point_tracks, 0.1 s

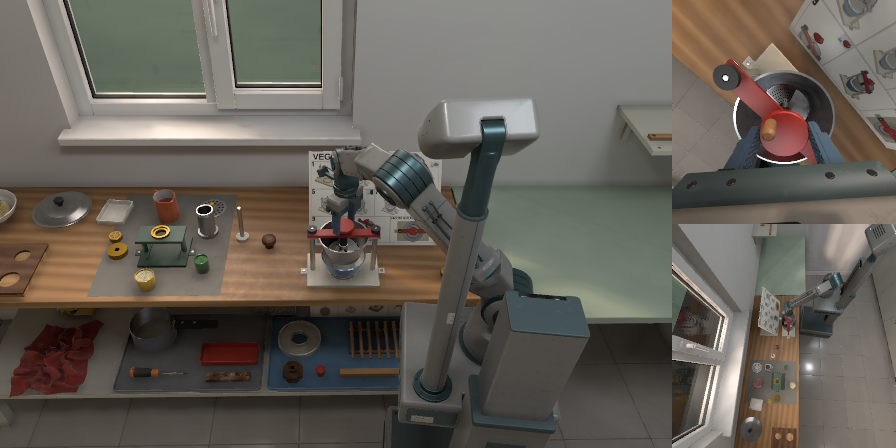R 23 2 1618, -2 75 67, 62 -51 60, 58. Base. Camera 1272, 1 -75 -67
0: (344.3, 190.9, 1.538)
1: (334.4, 230.8, 1.595)
2: (351.1, 216.7, 1.641)
base: (0.000, 0.000, 0.000)

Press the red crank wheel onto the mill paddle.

0: (344.5, 190.1, 1.536)
1: (335.8, 229.2, 1.595)
2: (350.3, 216.9, 1.636)
